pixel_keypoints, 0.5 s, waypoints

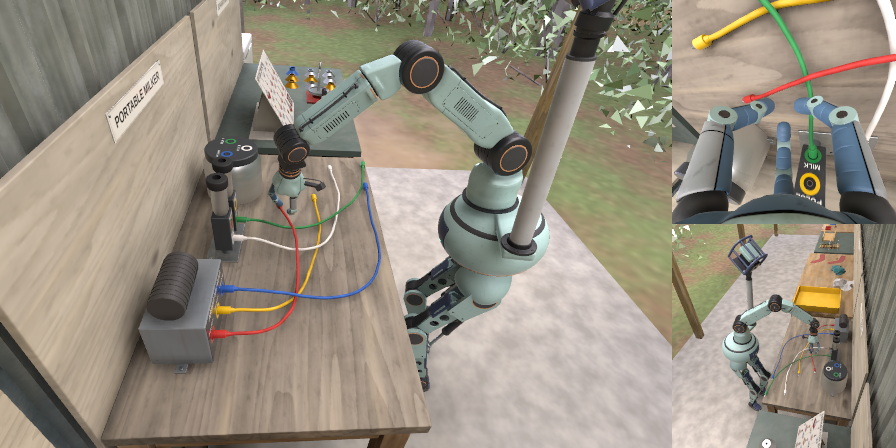R -146 -60 1147, -15 55 82, -63 59 -50, 27, tips 0 -21 147, 19 11 147, -19 11 147. Base. Camera 1607, 8 -78 -63

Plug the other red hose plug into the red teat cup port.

R450440527447447533445473540t500500500i500500500m500500500 B500500500
